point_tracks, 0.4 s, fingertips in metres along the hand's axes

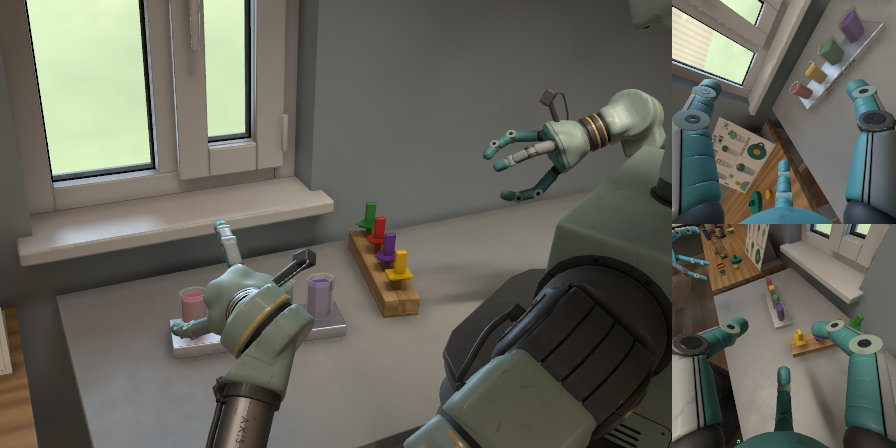R 284 -91 1181, -91 38 14, 19 11 98, 78, tips 0 -53 147, 38 22 147, -38 22 147. L -141 86 905, -31 -9 95, 87 37 32, 142, tips 0 82 147, 71 -41 147, -71 -41 147. Base. Camera 759, 6 -89 -46
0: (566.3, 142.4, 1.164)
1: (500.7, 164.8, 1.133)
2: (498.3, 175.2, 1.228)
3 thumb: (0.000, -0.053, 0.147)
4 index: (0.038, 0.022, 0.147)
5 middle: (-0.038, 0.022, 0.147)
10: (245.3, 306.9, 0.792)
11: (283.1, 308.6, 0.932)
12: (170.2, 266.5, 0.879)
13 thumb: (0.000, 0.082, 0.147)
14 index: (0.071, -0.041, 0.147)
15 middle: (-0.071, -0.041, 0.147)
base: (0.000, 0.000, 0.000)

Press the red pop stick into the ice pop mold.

0: (544.8, 144.3, 1.182)
1: (475.6, 164.7, 1.180)
2: (483.8, 181.9, 1.238)
3 thumb: (0.000, -0.036, 0.147)
4 index: (0.027, 0.015, 0.147)
5 middle: (-0.026, 0.015, 0.147)
10: (245.4, 306.8, 0.792)
11: (283.1, 308.6, 0.931)
12: (170.3, 266.5, 0.879)
